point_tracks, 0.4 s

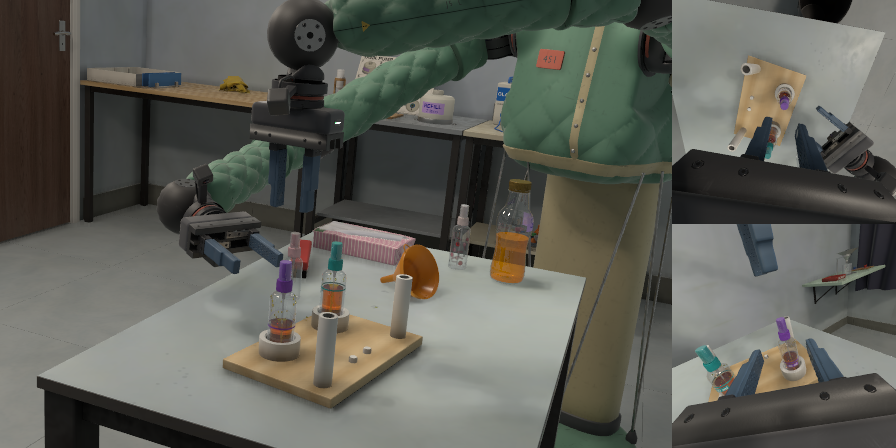R -114 51 1067, 60 38 -70, -78 9 -62, 60. L -57 -32 989, -8 96 25, -89 -18 42, 33. Base. Camera 449, 9 -96 -25
0: (211.3, 227.0, 1.151)
1: (277.1, 256.2, 1.092)
2: (228.6, 263.3, 1.042)
10: (297.5, 105.4, 0.959)
11: (273.4, 195.1, 1.000)
12: (309.1, 202.1, 0.978)
base: (0.000, 0.000, 0.000)

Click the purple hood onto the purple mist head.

done
